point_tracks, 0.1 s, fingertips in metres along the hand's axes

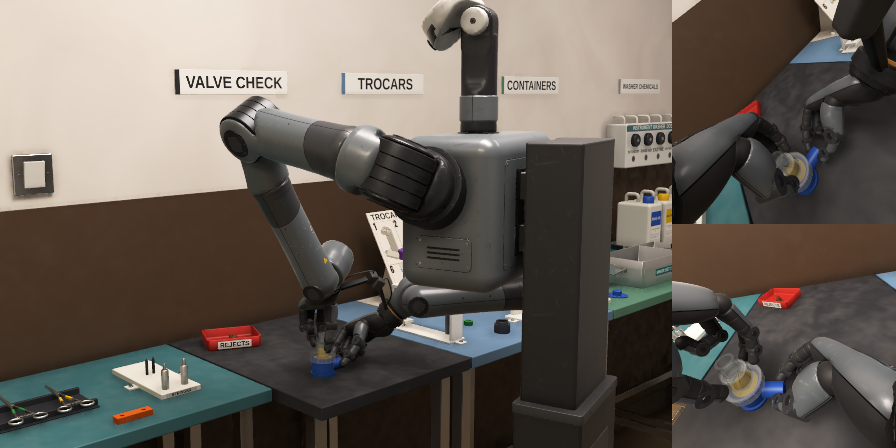R 8 299 1766, -49 76 -43, -56 10 82, 6, tips 17 30 123, 25 61 124, 6 45 63, -14 42 56. L -28 252 1721, 3 99 16, 40 13 -91, 34, tips 17 -22 123, 26 -73 124, 6 -73 124, -13 -40 67. Base. Camera 574, -1 -99 -15
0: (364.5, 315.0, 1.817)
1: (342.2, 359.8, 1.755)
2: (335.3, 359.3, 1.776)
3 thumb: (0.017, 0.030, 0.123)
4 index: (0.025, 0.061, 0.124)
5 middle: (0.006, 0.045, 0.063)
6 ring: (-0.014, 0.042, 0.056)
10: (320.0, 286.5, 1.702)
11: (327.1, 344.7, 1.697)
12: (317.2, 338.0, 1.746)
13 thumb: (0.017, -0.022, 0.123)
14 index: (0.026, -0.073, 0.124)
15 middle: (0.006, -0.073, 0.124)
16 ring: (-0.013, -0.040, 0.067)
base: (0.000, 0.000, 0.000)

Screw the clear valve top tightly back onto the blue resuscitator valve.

0: (364.4, 315.1, 1.817)
1: (341.3, 359.9, 1.758)
2: (336.1, 359.5, 1.774)
3 thumb: (0.021, 0.048, 0.117)
4 index: (0.024, 0.045, 0.118)
5 middle: (0.006, 0.045, 0.064)
6 ring: (-0.013, 0.042, 0.057)
10: (321.1, 287.2, 1.699)
11: (329.4, 344.7, 1.700)
12: (315.1, 339.9, 1.735)
13 thumb: (0.017, -0.023, 0.123)
14 index: (0.026, -0.070, 0.124)
15 middle: (0.006, -0.068, 0.124)
